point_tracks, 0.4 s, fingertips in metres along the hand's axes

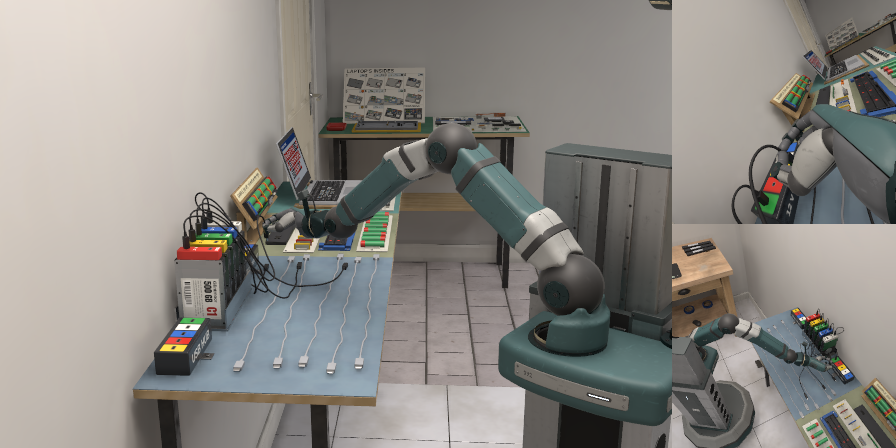R -179 8 1915, -95 28 16, 8 -28 96, 0, tips 17 36 106, 20 50 108, 6 45 63. Base. Camera 681, -2 -96 -29
0: (307.7, 212.3, 1.895)
1: (260.3, 227.4, 1.905)
2: (261.8, 225.1, 1.924)
3 thumb: (0.017, 0.036, 0.106)
4 index: (0.020, 0.050, 0.108)
5 middle: (0.006, 0.045, 0.063)
base: (0.000, 0.000, 0.000)

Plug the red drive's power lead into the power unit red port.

0: (289.2, 226.9, 1.911)
1: (239.9, 233.6, 1.912)
2: (241.4, 232.0, 1.932)
3 thumb: (0.019, 0.050, 0.098)
4 index: (0.022, 0.037, 0.098)
5 middle: (0.007, 0.045, 0.063)
